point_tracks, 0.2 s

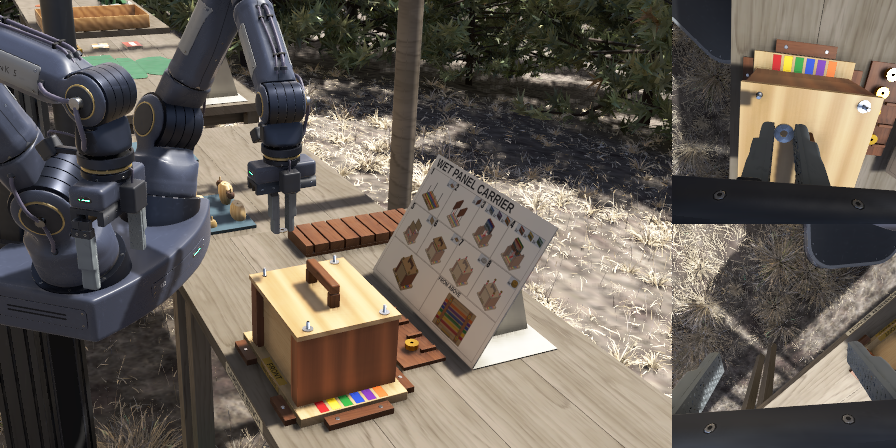R -292 47 1074, -3 91 41, 27 -39 88, 110. L -96 1 1443, -2 91 41, 89 -17 41, 17. Base. Camera 1629, 2 -91 -41
0: (106.6, 173.3, 1.025)
1: (88.3, 280.2, 1.016)
2: (138.5, 238.3, 1.131)
10: (280.7, 160.2, 1.394)
11: (290.7, 222.0, 1.451)
12: (271.8, 225.5, 1.436)
base: (0.000, 0.000, 0.000)

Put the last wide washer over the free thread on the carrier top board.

0: (106.2, 173.3, 1.025)
1: (87.9, 280.2, 1.016)
2: (138.2, 238.4, 1.131)
10: (263.6, 175.9, 1.400)
11: (269.5, 237.7, 1.453)
12: (259.1, 239.6, 1.445)
